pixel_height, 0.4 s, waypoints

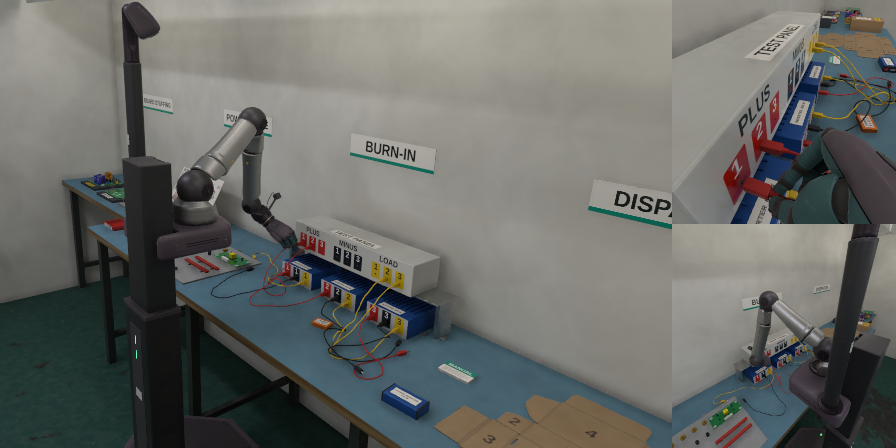R -129 718 2018, 42 82 39, 69 0 -73, 0, tips 15 39 124, 16 53 126, 6 44 69, -10 40 62, -21 40 55. Base. Camera 887, 2 29 96, 100 -5 0

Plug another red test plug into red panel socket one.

R296243170500500500500t503521491i505477489m500500495r500501496l500501497 B500500500
